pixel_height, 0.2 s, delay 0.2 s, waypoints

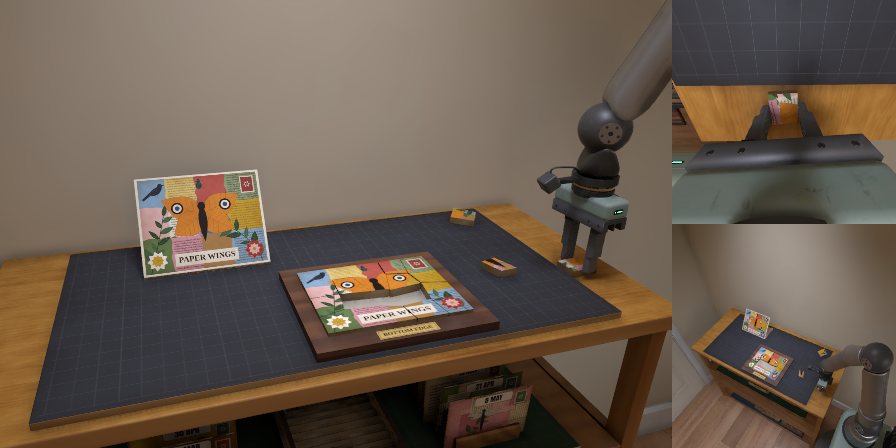R 413 426 849, 0 100 0, -38 0 93, 39. Base. Camera 449, 1 40 92, 100 -1 0

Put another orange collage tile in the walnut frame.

R579240057500500500497 B500500500
